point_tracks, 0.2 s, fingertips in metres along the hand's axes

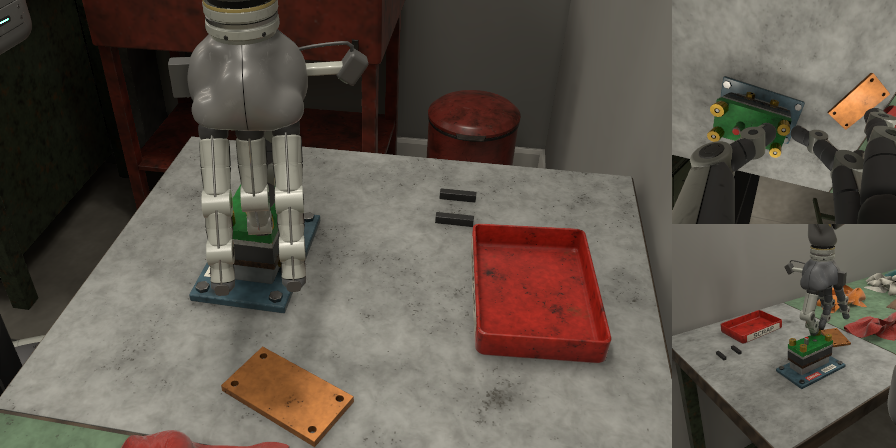R -72 -19 695, 2 80 61, 5 60 -80, 18, tips 0 -22 175, 30 105 172, 0 19 177, -30 105 172. Base. Camera 512, -3 -80 -60
0: (248.7, 90.4, 0.622)
1: (261.1, 191.8, 0.710)
2: (259.9, 214.6, 0.680)
3 thumb: (0.000, -0.022, 0.175)
4 index: (0.030, 0.105, 0.172)
5 middle: (0.000, 0.019, 0.177)
6 ring: (-0.030, 0.105, 0.172)
base: (0.000, 0.000, 0.000)

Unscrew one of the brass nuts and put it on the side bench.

0: (248.6, 90.5, 0.622)
1: (271.0, 191.7, 0.710)
2: (249.8, 214.8, 0.680)
3 thumb: (0.000, -0.024, 0.176)
4 index: (0.030, 0.120, 0.161)
5 middle: (0.000, 0.021, 0.178)
6 ring: (-0.030, 0.120, 0.161)
